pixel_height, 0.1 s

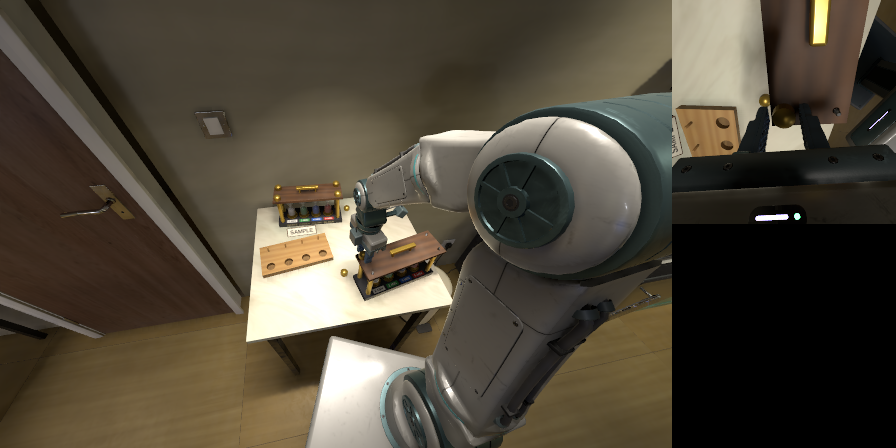R 82 538 371, 0 100 0, 41 0 -91, 33. Base. Head 13 48. Camera 693, 0 74 67, 100 0 0

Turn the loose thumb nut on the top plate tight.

R363252155499440500500 B500500500
